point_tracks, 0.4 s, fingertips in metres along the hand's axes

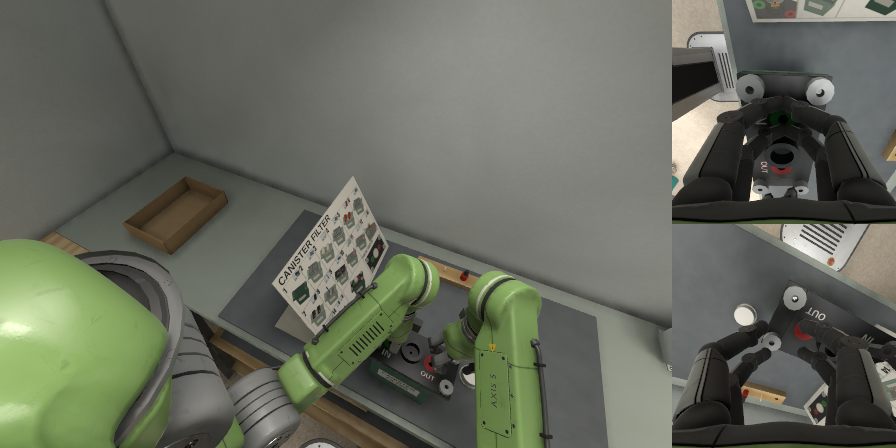R 245 285 620, 0 67 74, -100 -3 2, 33, tips 19 -24 147, 18 24 147, -18 24 147, -18 -24 147. L 123 264 683, 0 67 74, 48 -65 59, 0, tips 19 2 145, 18 -7 145, -18 -3 145, -18 6 145. Base. Camera 1638, 0 -67 -74
0: (471.7, 336.9, 0.531)
1: (464.7, 359.6, 0.619)
2: (439.4, 358.7, 0.621)
3 thumb: (0.019, -0.024, 0.147)
4 index: (0.018, 0.024, 0.147)
5 middle: (-0.018, 0.024, 0.147)
6 ring: (-0.018, -0.024, 0.147)
10: (396.5, 314.4, 0.595)
11: (390.0, 333.7, 0.689)
12: (386.7, 341.3, 0.677)
13 thumb: (0.019, 0.002, 0.145)
14 index: (0.018, -0.007, 0.145)
15 middle: (-0.018, -0.003, 0.145)
16 ring: (-0.018, 0.006, 0.145)
base: (0.000, 0.000, 0.000)

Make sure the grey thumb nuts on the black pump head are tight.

0: (462.8, 350.3, 0.517)
1: (453.6, 364.6, 0.614)
2: (433.9, 377.6, 0.597)
3 thumb: (0.018, -0.025, 0.146)
5 middle: (-0.018, 0.024, 0.146)
10: (394.7, 316.7, 0.602)
11: (388.4, 335.8, 0.696)
12: (385.2, 343.4, 0.684)
13 thumb: (0.018, -0.023, 0.127)
14 index: (0.018, 0.031, 0.118)
15 middle: (-0.018, 0.034, 0.117)
16 ring: (-0.018, -0.031, 0.118)
